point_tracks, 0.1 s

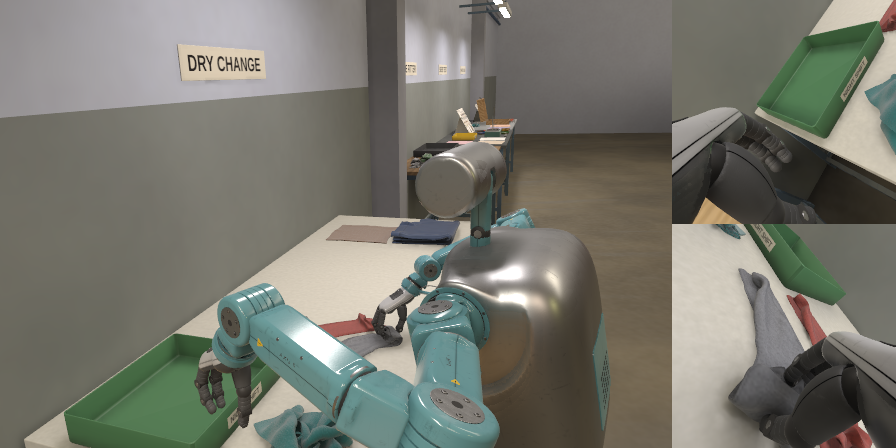R 158 321 1527, -5 97 24, -97 0 -23, 20, tips 15 29 124, 21 64 125, 4 65 125. L -164 286 803, 6 96 26, 73 14 -67, 50, tips 15 -15 125, 21 -79 125, 4 -79 125. Base. Camera 1539, -5 -96 -26
0: (392.0, 294.3, 1.498)
1: (395.3, 332.3, 1.532)
2: (382.3, 333.0, 1.522)
3: (0.015, 0.029, 0.124)
4: (0.021, 0.064, 0.125)
5: (0.004, 0.065, 0.125)
10: (219.9, 338.0, 0.772)
11: (242.8, 417.4, 0.780)
12: (215.6, 400.4, 0.827)
13: (0.015, -0.015, 0.125)
14: (0.021, -0.079, 0.125)
15: (0.004, -0.079, 0.125)
base: (0.000, 0.000, 0.000)

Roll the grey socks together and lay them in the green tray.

0: (387.2, 293.7, 1.495)
1: (394.6, 330.7, 1.531)
2: (381.5, 332.7, 1.523)
4: (0.021, 0.063, 0.125)
10: (219.7, 338.0, 0.772)
11: (242.6, 417.3, 0.780)
12: (215.4, 400.4, 0.826)
15: (0.004, -0.079, 0.126)
